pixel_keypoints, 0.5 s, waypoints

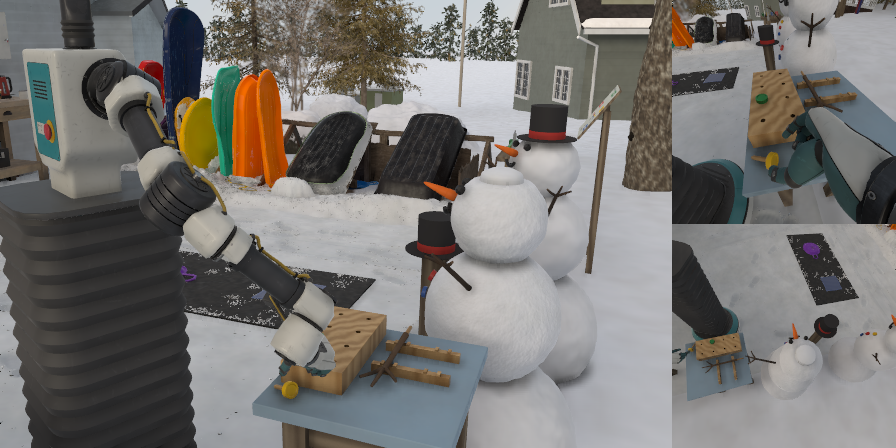R -80 290 1281, -42 61 67, 75 -19 64, 32, tips 15 14 124, 15 79 126, 7 44 74, -10 40 66, -21 39 59. Base. Camera 1451, 0 -96 -28

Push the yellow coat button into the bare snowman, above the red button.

R481685513449732514466721511t500500500i500500500m500500500r500500500l500500500 B500500500
